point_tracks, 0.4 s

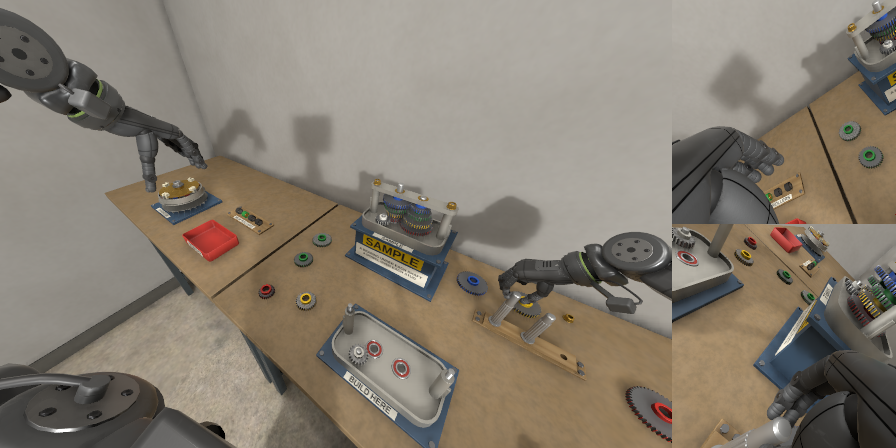R 408 163 509, 0 79 62, -80 -37 47, 18, tips 13 23 104, 20 53 105, 5 54 105, -8 34 56, -18 33 50. L -282 -89 400, 0 79 61, -39 57 -73, 81, tips 13 10 103, 18 -89 104, 3 -90 105, -11 -90 102, -24 -88 86. Base. Camera 571, 0 -79 -62
0: (545.1, 258.4, 0.435)
1: (524.6, 299.4, 0.500)
2: (504.9, 290.6, 0.518)
3: (0.013, 0.023, 0.104)
4: (0.020, 0.053, 0.105)
5: (0.005, 0.054, 0.105)
6: (-0.008, 0.034, 0.056)
7: (-0.018, 0.033, 0.050)
10: (141.2, 96.7, 0.326)
11: (149.1, 185.6, 0.363)
12: (200.3, 162.6, 0.436)
13: (0.013, 0.010, 0.103)
14: (0.018, -0.089, 0.104)
15: (0.003, -0.090, 0.105)
16: (-0.011, -0.090, 0.102)
17: (-0.024, -0.088, 0.086)
base: (0.000, 0.000, 0.000)

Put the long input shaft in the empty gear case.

0: (545.1, 258.4, 0.435)
1: (522.4, 298.3, 0.502)
2: (507.0, 291.5, 0.516)
3: (0.013, 0.024, 0.104)
4: (0.020, 0.050, 0.106)
5: (0.005, 0.046, 0.105)
7: (-0.018, 0.032, 0.050)
10: (141.1, 96.7, 0.326)
11: (149.0, 185.6, 0.363)
12: (200.3, 162.6, 0.436)
